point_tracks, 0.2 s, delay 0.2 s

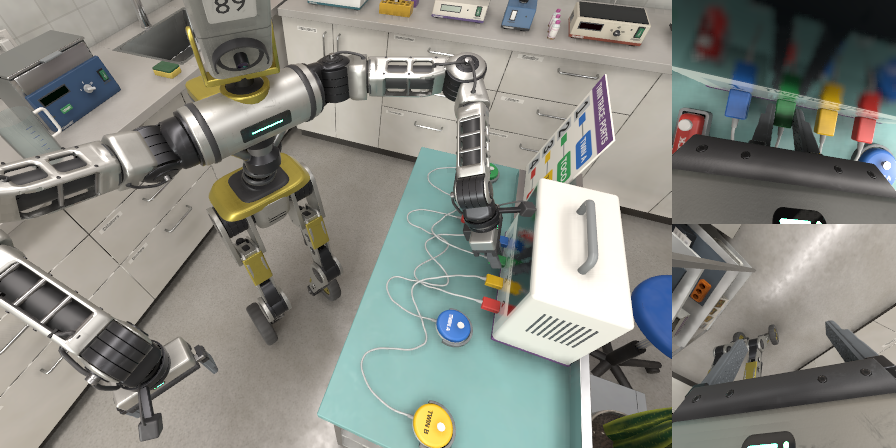R -276 291 605, 3 61 79, -80 48 -35, 110. L 373 78 791, 48 68 56, -38 73 -56, 25. Base. Camera 731, -2 -61 -79
0: (148.6, 368.5, 0.510)
1: (213.5, 364.0, 0.627)
2: (143.0, 411.8, 0.582)
10: (483.0, 221.5, 0.724)
11: (494.3, 264.3, 0.778)
12: (496.5, 249.1, 0.803)
base: (0.000, 0.000, 0.000)

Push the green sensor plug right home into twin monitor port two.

0: (148.5, 368.4, 0.510)
1: (213.4, 363.9, 0.627)
2: (142.9, 411.8, 0.582)
10: (482.5, 219.7, 0.721)
11: (493.4, 265.4, 0.772)
12: (496.4, 244.9, 0.805)
